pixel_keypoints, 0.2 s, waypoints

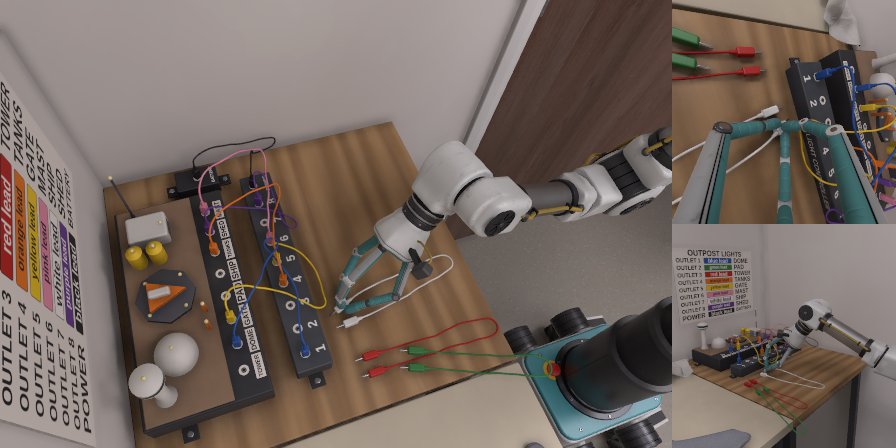R 12 136 824, -54 71 45, -81 -58 -7, 3, tips 0 -11 199, 1 1 197, -9 7 199. Base. Camera 802, 5 -51 -86

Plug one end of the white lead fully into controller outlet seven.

R549538477512615479503606479t500506498i503502501m506494497 B500500500
